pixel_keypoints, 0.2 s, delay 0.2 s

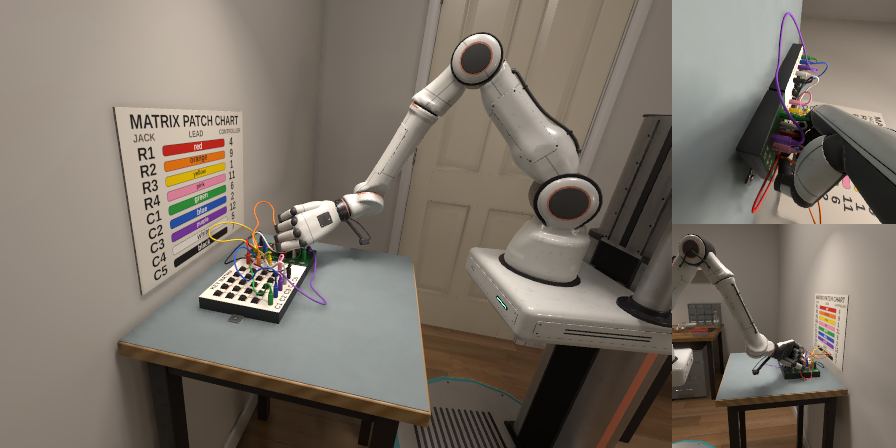R -167 58 878, -84 30 45, -39 24 -89, 0, tips 22 54 154, 26 79 156, 10 62 95, -14 57 85, -30 56 78. Base. Camera 413, 9 -94 -34

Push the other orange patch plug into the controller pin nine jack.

R474503493443520500438525492t502494501i499510500m499500512r500500507l500500507 B500500500
